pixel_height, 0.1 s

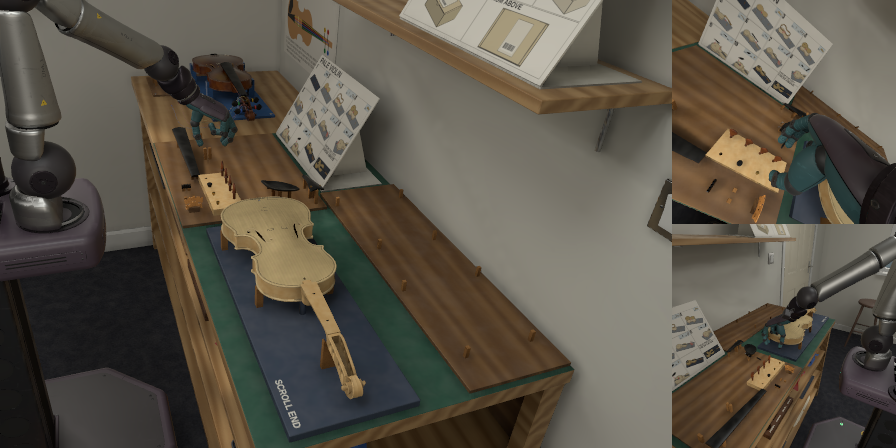R -263 598 1356, -3 100 6, 93 1 38, 44, tips 15 18 124, 23 76 126, 6 76 125, -10 40 66, -22 39 60. Base. Camera 775, 4 52 86, 100 -8 0

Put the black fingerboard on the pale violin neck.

R202128176502500500501t500500501i500501500m500500500l500500500 B500500500
